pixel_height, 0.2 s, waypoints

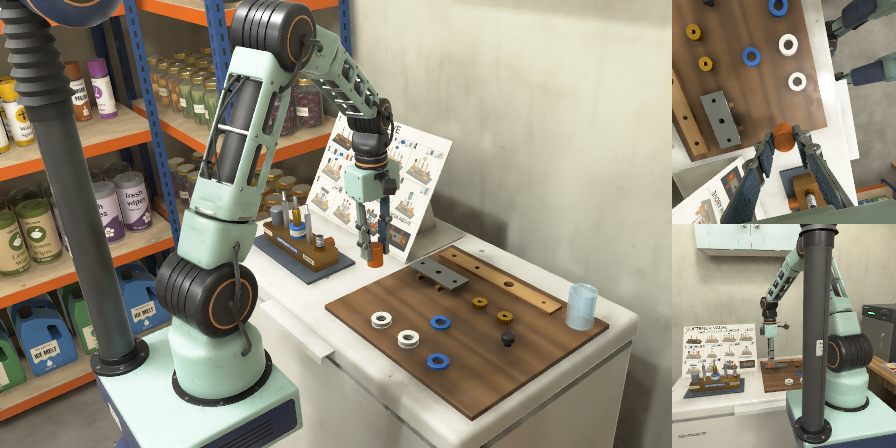R 37 651 1131, 0 100 -1, -81 -1 -59, 33. Base. Camera 784, -3 46 89, 100 7 0

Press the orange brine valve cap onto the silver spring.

R356234139501500500491 B500500500
